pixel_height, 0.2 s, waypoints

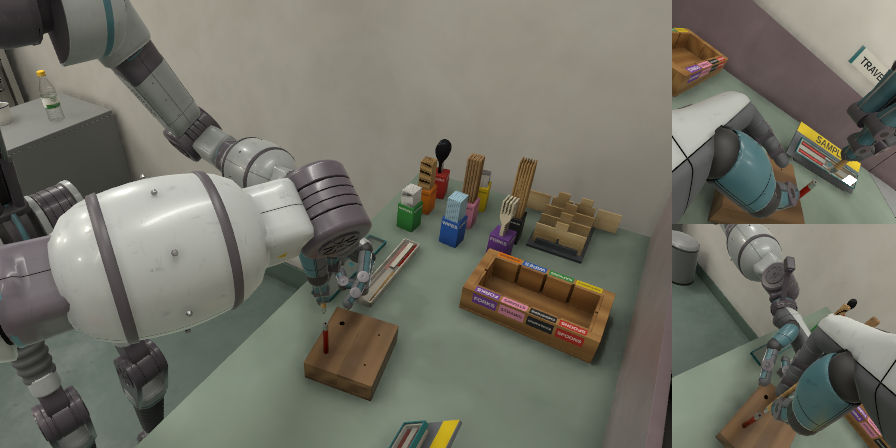R -18 519 560, 1 100 0, 14 -1 99, 0, tips 22 46 152, 25 68 155, 9 56 78. L -1 597 620, -21 34 -92, -97 0 22, 11, tips 21 -36 154, 23 -80 155, 9 -54 93. Camera 706, 0 58 81, 100 0 0

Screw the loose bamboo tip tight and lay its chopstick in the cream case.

R324288181t501509497i501490497m500500500 L334299106500500500498t500498500i500502500m500500500
